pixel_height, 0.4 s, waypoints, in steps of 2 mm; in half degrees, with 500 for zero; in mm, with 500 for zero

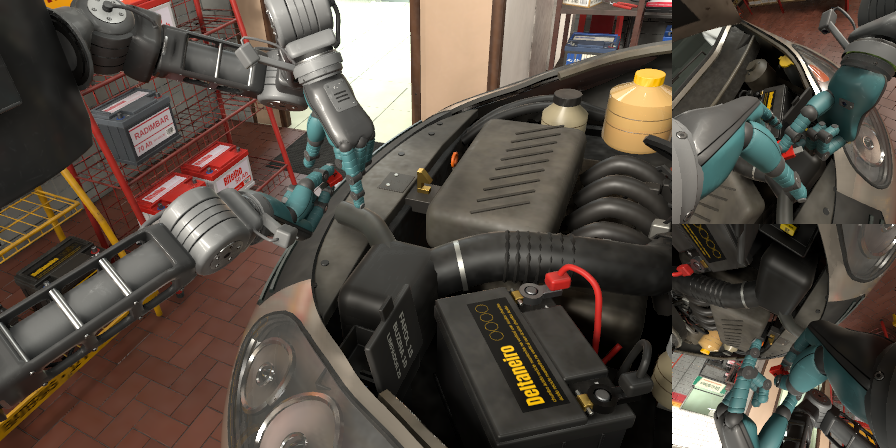R -49 378 642, 56 -26 78, 2 95 30, 0, tips 15 37 124, 17 56 125, 6 45 63, -10 43 56. L -41 384 644, -16 98 12, -62 -19 76, 66, tips 15 10 124, 15 -100 125, 6 -44 74, -10 -40 66. Camera 1367, -6 58 81, 100 10 0

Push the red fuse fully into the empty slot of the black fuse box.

R327177494500500500502t501510497i501490496m500500500r500500500 L334174494476492533477t500487501i500521500m500500499r500500501
